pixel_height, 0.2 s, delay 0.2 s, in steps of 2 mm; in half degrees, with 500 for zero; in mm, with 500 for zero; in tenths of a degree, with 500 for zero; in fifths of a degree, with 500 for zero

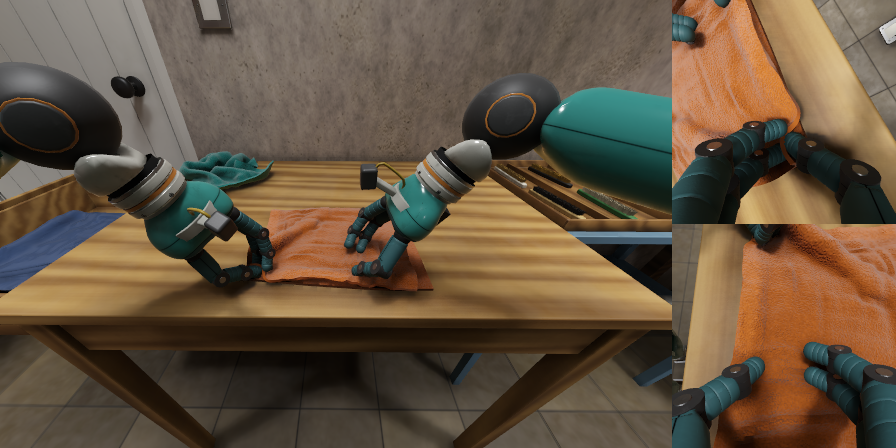R 35 234 256, -53 84 12, 0 -14 99, 32, tips 0 -25 145, 12 24 147, -12 24 147. L -117 238 240, 40 88 24, -49 43 -76, 0, tips 0 8 146, 12 -5 147, -12 -3 147. Base. Head 0 34. Camera 1060, 0 56 83, 100 0 0

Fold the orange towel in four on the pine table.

R382256412500500500501t500500500i500500500m500499500 L256265409499500500500t500472483i500522488m500522487
